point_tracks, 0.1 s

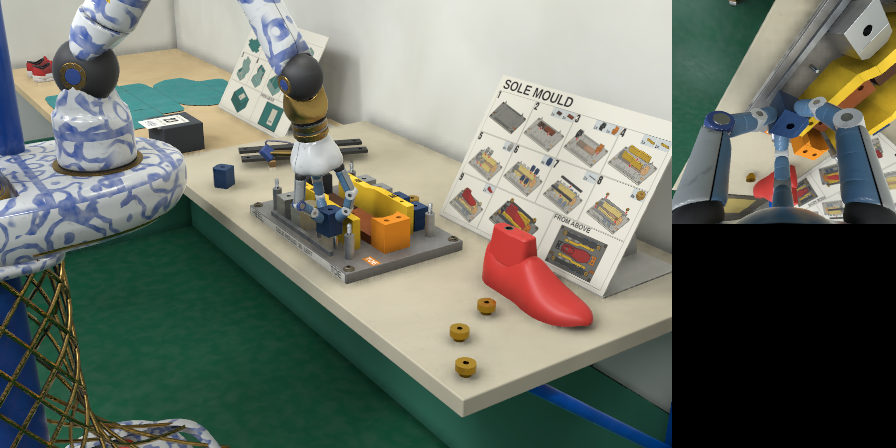R -16 -20 1487, 16 85 50, 76 -43 49, 28, tips 0 -17 143, 23 8 145, -22 9 145. Base. Camera 1487, -1 -92 -40
0: (313.8, 149.7, 1.426)
1: (315.4, 217.2, 1.475)
2: (336.2, 205.6, 1.498)
3: (0.000, -0.017, 0.143)
4: (0.023, 0.008, 0.145)
5: (-0.022, 0.009, 0.145)
base: (0.000, 0.000, 0.000)

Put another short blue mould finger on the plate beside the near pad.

0: (313.7, 149.3, 1.426)
1: (318.9, 214.9, 1.478)
2: (332.9, 207.0, 1.494)
3: (0.001, -0.012, 0.141)
4: (-0.012, 0.002, 0.125)
5: (0.012, 0.002, 0.126)
